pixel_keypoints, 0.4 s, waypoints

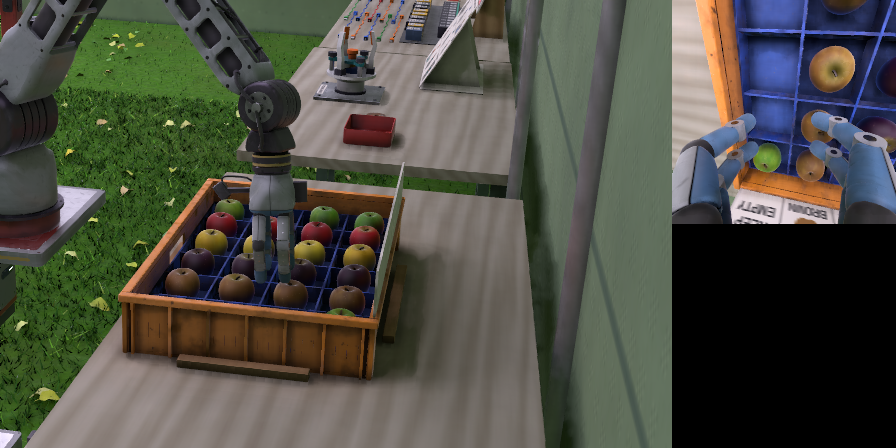R -94 68 1697, 2 98 19, 3 -19 98, 62, tips 18 -39 147, 18 39 146, -18 39 146, -18 -39 147. Base. Camera 797, 6 -93 -35

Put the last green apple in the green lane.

R495479477502605476501584480t500500500i500500500m500500500r500500500
